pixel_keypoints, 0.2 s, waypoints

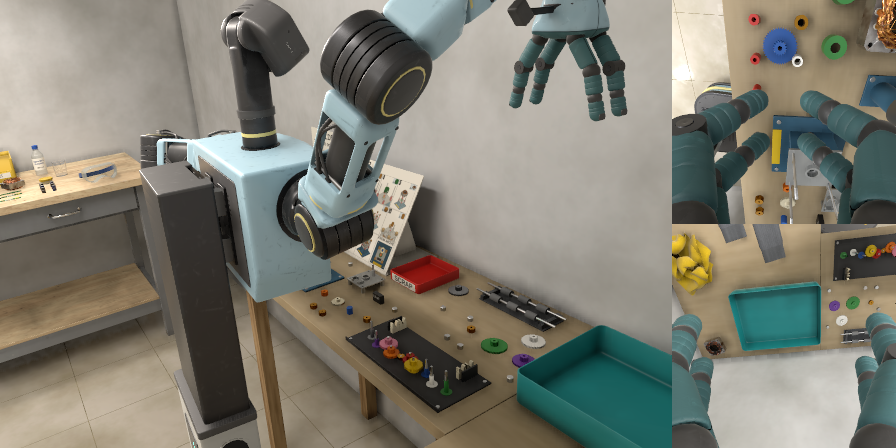R 291 -156 716, 8 93 36, -45 -29 85, 112, tips 19 -66 131, 19 66 131, -19 66 131, -19 -66 131. L -190 7 1664, 9 93 36, 82 -27 51, 21, tips 18 19 131, 19 -19 131, -19 -19 131, -19 19 131. Base. Camera 727, -8 -93 -36

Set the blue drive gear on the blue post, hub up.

R732166500 L428461514438514513428519515t500500500i500500500m500500500r500500500 B500500500
